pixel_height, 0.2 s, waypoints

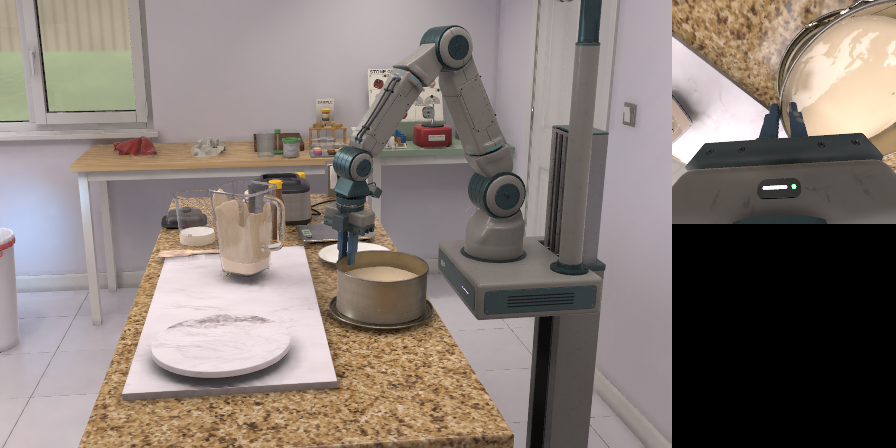R 21 556 1681, -6 100 6, 79 9 -60, 14. Base. Camera 669, 0 27 96, 100 1 0

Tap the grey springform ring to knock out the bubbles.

R342263096495500494514 B500500500
